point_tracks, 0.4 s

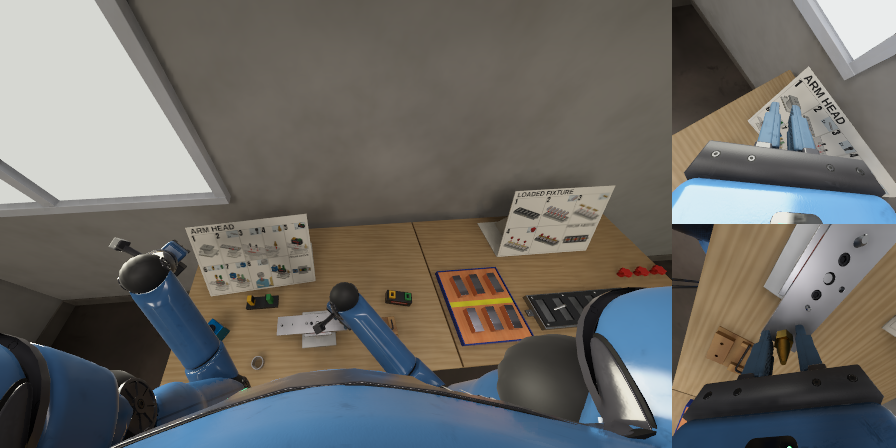R 22 323 754, 0 61 80, -75 -52 40, 33. L -461 88 643, -40 -4 92, 64 -72 25, 15. Base. Camera 893, 0 -60 -80
0: (342.3, 308.2, 0.659)
1: (347.6, 324.6, 0.744)
2: (335.6, 313.7, 0.765)
10: (161.2, 261.8, 0.533)
11: (179.4, 248.9, 0.647)
12: (169.2, 258.3, 0.638)
base: (0.000, 0.000, 0.000)

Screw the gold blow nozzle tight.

0: (342.3, 308.7, 0.658)
1: (349.3, 317.7, 0.756)
2: (333.9, 320.8, 0.751)
10: (161.3, 261.8, 0.533)
11: (179.4, 248.9, 0.647)
12: (169.2, 258.2, 0.638)
